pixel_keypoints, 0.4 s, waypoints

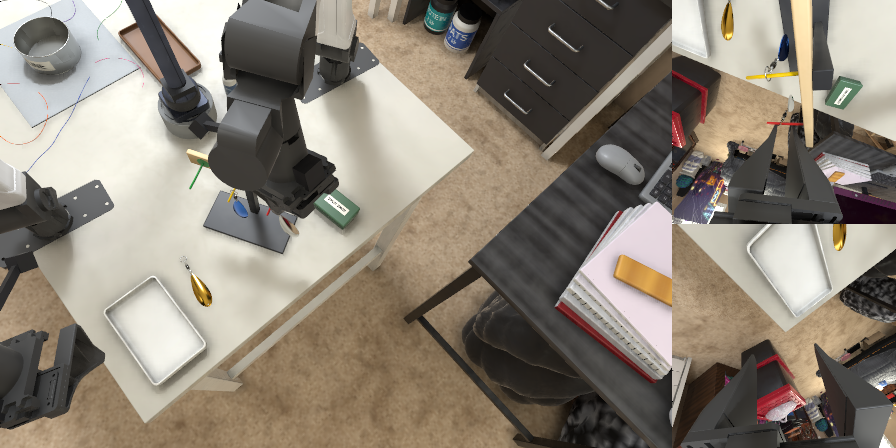R -337 180 552, 29 57 76, 92 -38 -7, 75. L -79 -29 607, 15 65 75, 63 -64 43, 18. Camera 731, 7 -36 -93

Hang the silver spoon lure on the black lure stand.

L421367466454463468436488466
